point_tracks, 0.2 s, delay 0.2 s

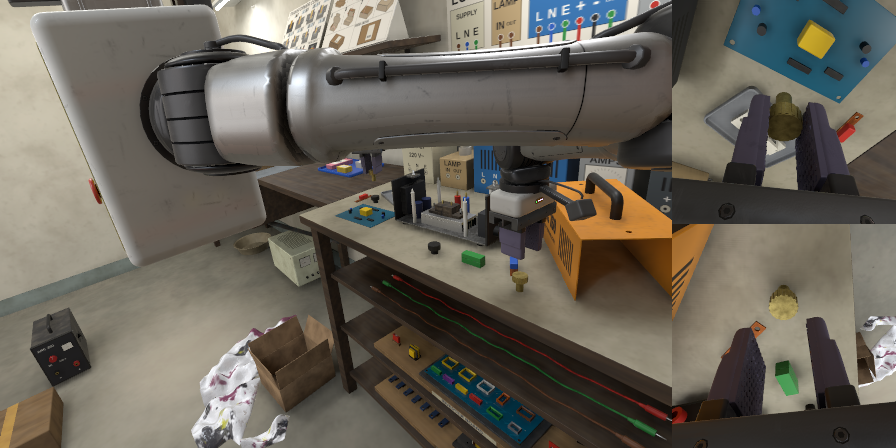R 312 36 600, 16 91 37, -87 31 -39, 32. L 107 -162 1037, 16 91 37, -81 -9 57, 22. Base. Camera 395, -16 -92 -37
0: (522.9, 175.6, 0.556)
1: (530.2, 239.1, 0.611)
2: (509.8, 249.4, 0.590)
10: (366.3, 125.7, 0.993)
11: (365.4, 167.5, 1.049)
12: (377.9, 167.5, 1.025)
base: (0.000, 0.000, 0.000)

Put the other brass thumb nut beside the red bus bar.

0: (522.8, 175.6, 0.556)
1: (530.2, 239.1, 0.611)
2: (509.8, 249.4, 0.590)
10: (342.2, 142.2, 1.085)
11: (346.9, 179.4, 1.138)
12: (349.3, 180.6, 1.120)
